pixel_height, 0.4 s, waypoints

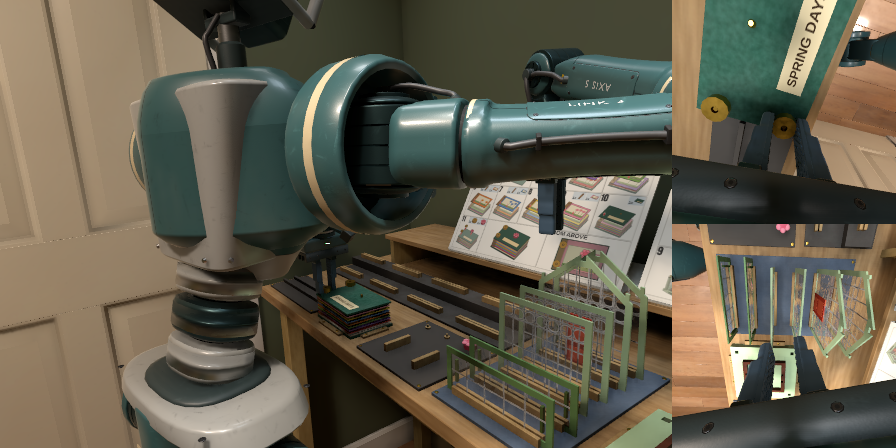R 301 149 615, 0 100 0, 70 0 71, 22. L -49 341 955, 0 100 0, -84 0 -54, 22. Base. Camera 409, -2 20 98, 100 7 0

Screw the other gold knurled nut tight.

R551223259 L325285067501611501478 B500500500
